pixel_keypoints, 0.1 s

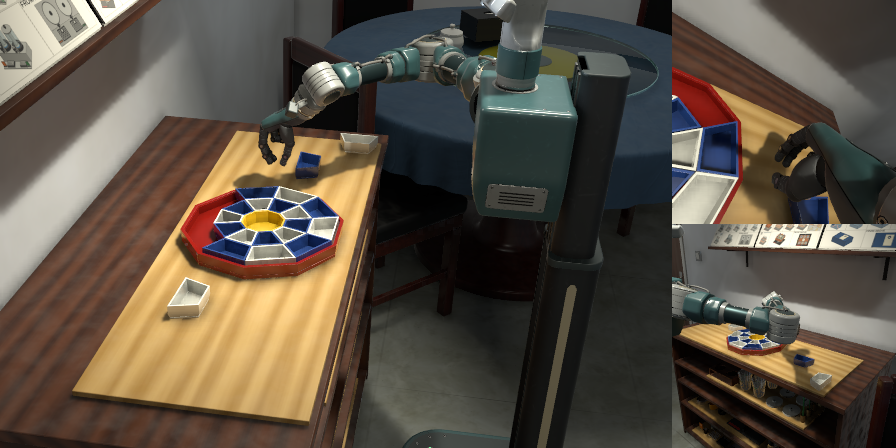R -132 -147 1966, -3 86 50, -89 -25 38, 14, tips 15 32 124, 24 61 125, 7 61 125, -10 41 65, -22 40 59. Base. Camera 944, 3 -87 -49

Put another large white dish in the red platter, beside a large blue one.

R454318520462392520445388520t500500500i500500500m500500500r500500501l501500500 B500500500
